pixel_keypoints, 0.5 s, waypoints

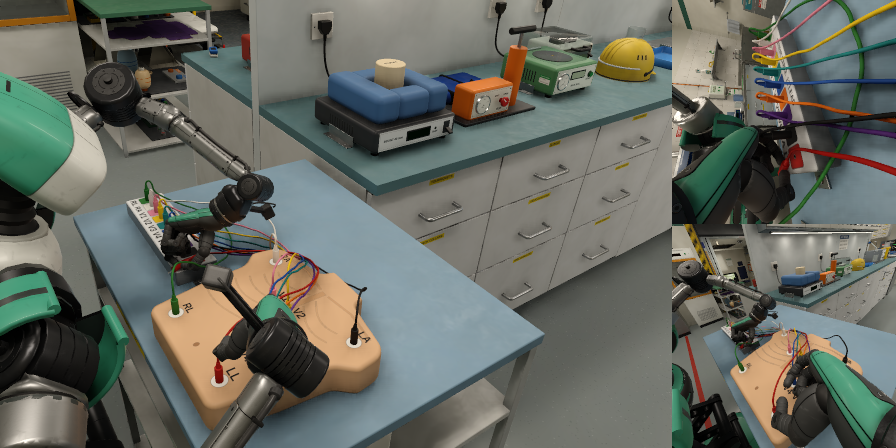R -140 152 733, -66 43 62, 42 -47 78, 6, tips 18 32 107, 18 62 108, 7 43 74, -10 41 66, -21 39 59. L -301 87 1046, -36 93 -9, 87 30 -40, 0, tips 17 -36 106, 18 -59 107, 7 -44 68, -10 -40 60, -21 -40 55. Base. Camera 1523, 5 -84 -53

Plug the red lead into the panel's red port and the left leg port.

R448624500390676503399662498t500500500i500500500m500500499r500500499l500500500 L366458482345548483340544482t500495498i501507497m500500495r499499497l500499497 B500500500
